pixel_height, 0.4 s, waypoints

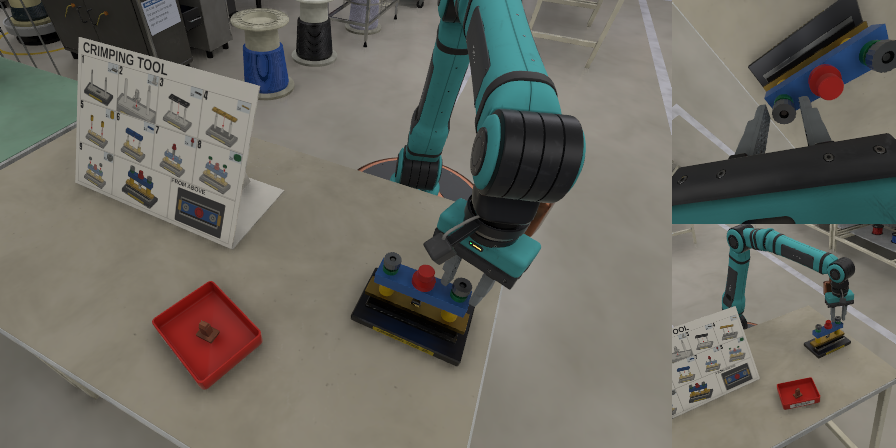R 190 442 302, 0 100 0, -70 0 71, 36. Base. Camera 564, 2 73 69, 100 -3 0

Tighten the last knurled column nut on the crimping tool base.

R461285123500535500464 B500500500
